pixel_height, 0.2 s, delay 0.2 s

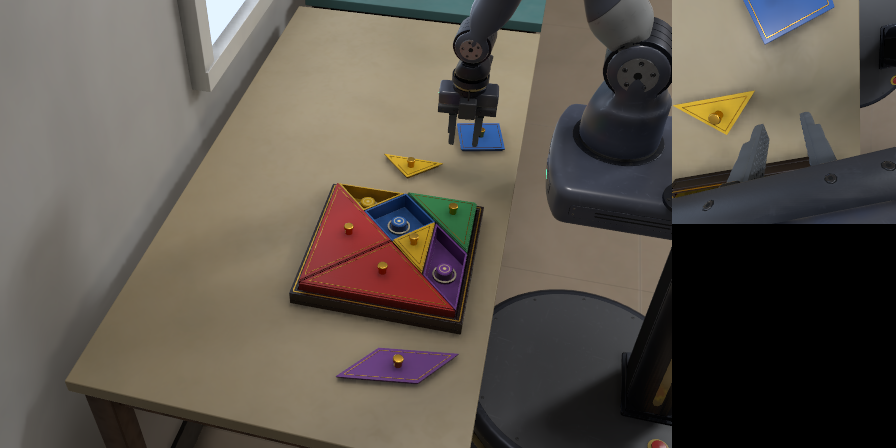R 238 975 1283, 0 100 0, 99 0 -17, 36. Base. Camera 1075, -1 68 73, 100 2 0

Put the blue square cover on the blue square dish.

R477113095500498499500 B500500500
